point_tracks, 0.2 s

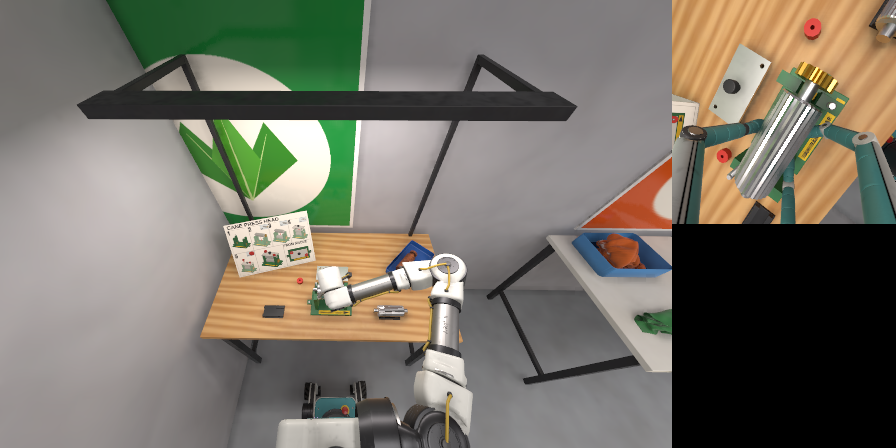R -18 310 1024, 1 42 91, -2 91 -42, 40, tips 0 -31 199, 17 17 198, -16 17 198. Base. Camera 1112, 0 -65 -76
0: (330.3, 286.5, 0.915)
1: (331.3, 284.1, 1.036)
2: (330.9, 297.6, 1.011)
3: (0.000, -0.031, 0.199)
4: (0.017, 0.017, 0.198)
5: (-0.016, 0.017, 0.198)
base: (0.000, 0.000, 0.000)

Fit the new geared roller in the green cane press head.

0: (330.4, 288.1, 0.924)
1: (331.2, 287.2, 1.043)
2: (331.0, 297.2, 1.024)
3: (0.000, -0.015, 0.196)
4: (0.010, 0.006, 0.195)
5: (-0.009, 0.006, 0.195)
